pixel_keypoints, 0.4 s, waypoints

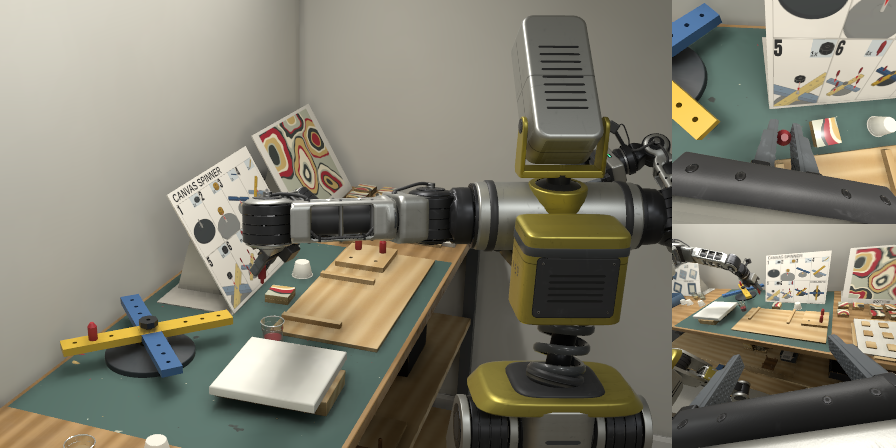R 522 -99 1988, -94 32 10, -6 -45 89, 110. L -164 94 1888, -48 63 61, 59 -28 76, 16. Base. Camera 877, 1 -94 -35

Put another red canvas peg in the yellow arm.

R778408500 L404531455379584448374590453 B500500500
